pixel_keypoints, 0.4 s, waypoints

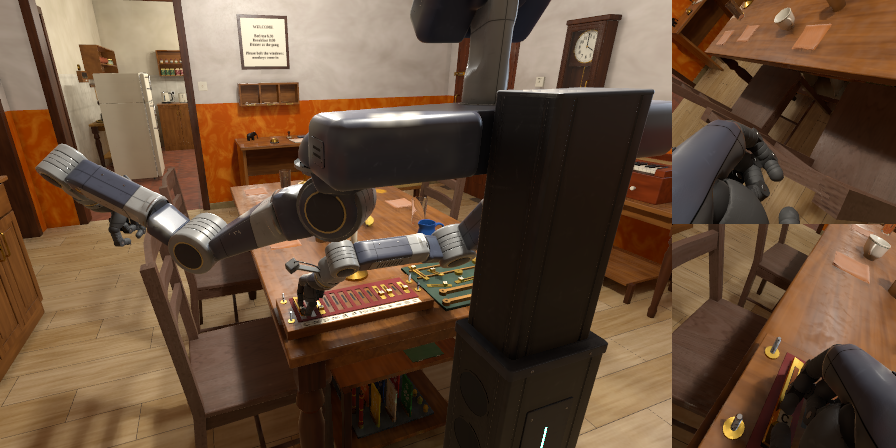R -87 229 996, -23 93 28, -34 -35 87, 2, tips 18 33 107, 19 56 109, 7 45 63, -10 43 56, -22 42 51. L -482 44 904, 2 93 36, -16 36 -92, 13, tips 17 -27 107, 17 -67 108, 6 -43 74, -10 -40 66, -21 -39 60. Base. Camera 1375, -1 -93 -36

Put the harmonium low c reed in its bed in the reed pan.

R477571501467633507466628500t499507496i502489494m500499500r500500500l501499501 L287454500292531496303521504t500500500i499500500m500500500l500500500
